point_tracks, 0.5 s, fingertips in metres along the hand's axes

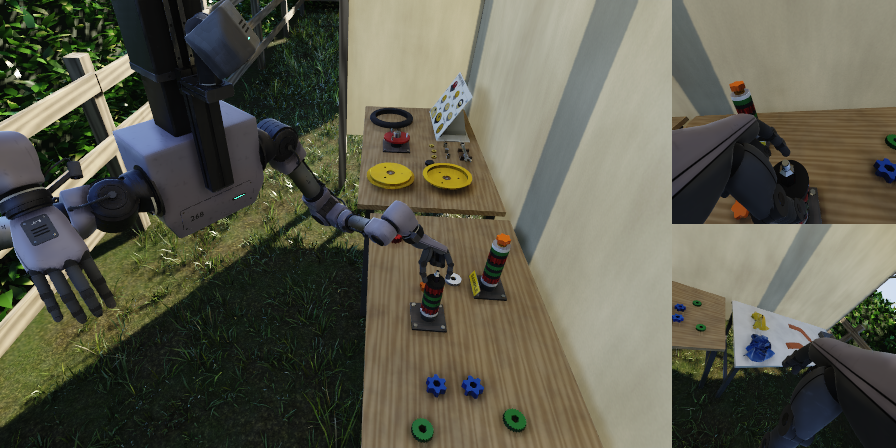R -398 99 641, 0 79 62, 70 44 -56, 96, tips 15 -12 123, 26 105 124, 5 106 125, -16 106 122, -40 102 103. L 299 156 1187, 9 98 20, -96 14 -25, 37, tips 15 -10 124, 23 -80 126, 5 -45 63, -12 -43 56, -28 -40 51. Base. Camera 1867, 0 -79 -62
0: (55.6, 226.0, 0.567)
1: (75.7, 266.3, 0.674)
2: (101.5, 304.1, 0.609)
3 thumb: (0.015, -0.012, 0.123)
4 index: (0.026, 0.105, 0.124)
5 middle: (0.005, 0.106, 0.125)
6 ring: (-0.016, 0.106, 0.122)
7 little: (-0.040, 0.102, 0.103)
10: (433.7, 236.4, 1.163)
11: (426.7, 277.1, 1.180)
12: (443.9, 273.7, 1.195)
13 thumb: (0.015, -0.010, 0.124)
14 index: (0.023, -0.080, 0.126)
15 middle: (0.005, -0.045, 0.063)
16 ring: (-0.012, -0.043, 0.056)
17 little: (-0.028, -0.040, 0.051)
base: (0.000, 0.000, 0.000)

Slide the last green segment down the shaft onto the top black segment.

0: (55.7, 226.0, 0.567)
1: (75.7, 266.2, 0.674)
2: (101.6, 304.1, 0.609)
10: (440.6, 251.9, 1.075)
11: (425.5, 294.3, 1.096)
12: (450.7, 293.6, 1.102)
13 thumb: (0.015, -0.001, 0.124)
14 index: (0.025, -0.091, 0.126)
15 middle: (0.005, -0.043, 0.074)
16 ring: (-0.012, -0.040, 0.065)
17 little: (-0.028, -0.038, 0.058)
